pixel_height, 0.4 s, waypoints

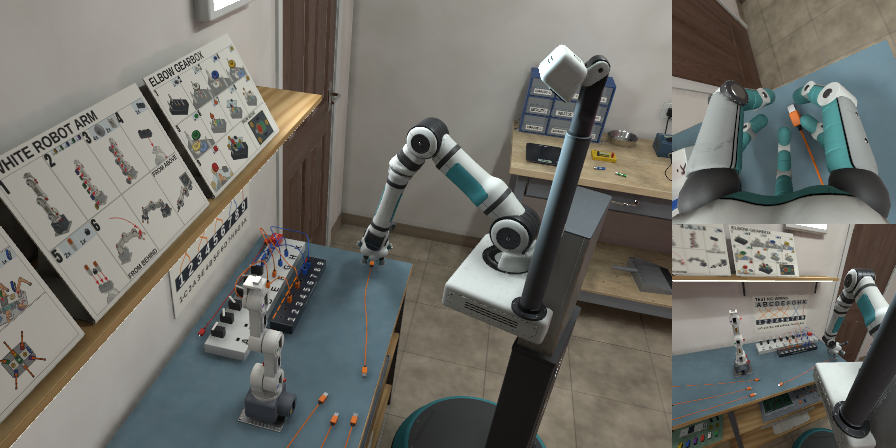R 200 1231 1778, 6 73 68, -7 68 -73, 45, tips 0 -31 146, 29 -10 147, 18 25 146, -18 26 147, -29 -9 147. Base. Camera 1289, 3 53 85, 100 -5 0

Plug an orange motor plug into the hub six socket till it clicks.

R372257030500510499499t500501500i498501500m499499500r501498500l502501500 B500500500
